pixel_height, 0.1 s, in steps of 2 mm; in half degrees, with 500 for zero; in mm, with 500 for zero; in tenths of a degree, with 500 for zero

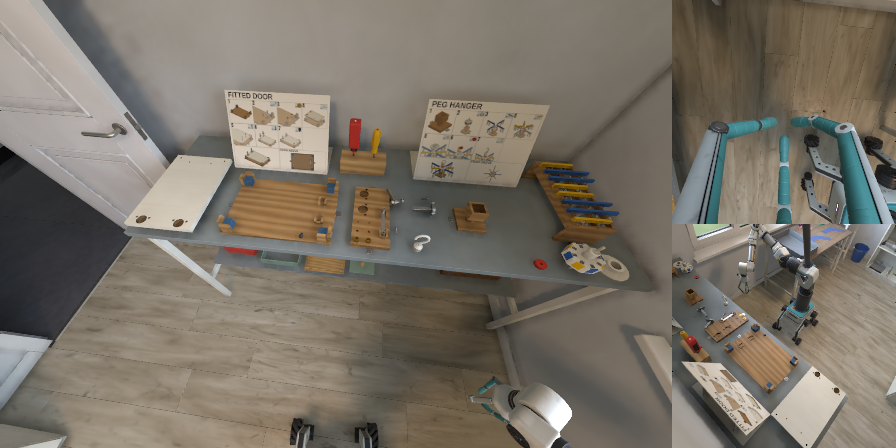R 490 983 -57, -1 100 0, -52 0 -85, 26, tips 0 -19 200, 16 10 200, -17 10 200. Base. Camera 1539, -1 82 57, 100 1 0

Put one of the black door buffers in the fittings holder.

R478398276500500500499t500500500i500500500m500500500 B500500500
